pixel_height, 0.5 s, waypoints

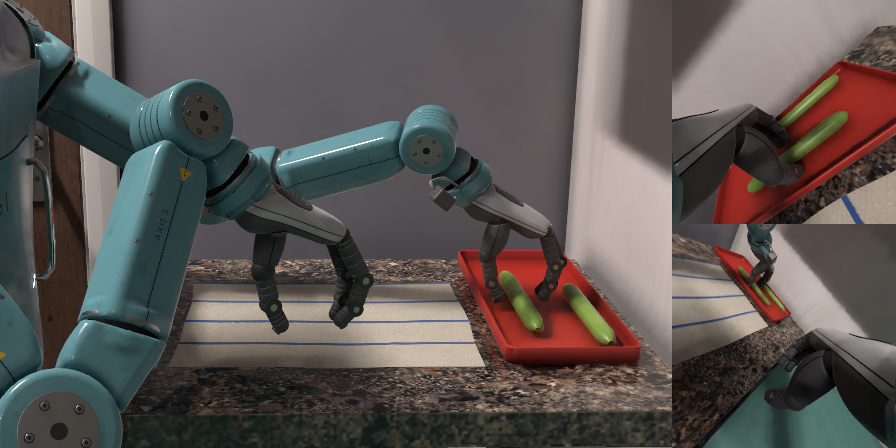R -22 344 919, 7 100 2, 96 -7 28, 41, tips 15 19 124, 21 75 125, 4 74 125. L 232 420 1210, 7 100 1, -99 7 -7, 40, tips 15 -19 124, 21 -74 125, 4 -75 125. Base. Camera 518, 0 27 96, 100 -1 0

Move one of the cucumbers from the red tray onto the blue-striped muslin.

R309313174500500500501t500500500i500500500m500501500 L519299086500500500501t500500500i500499500m500500500 B500500500
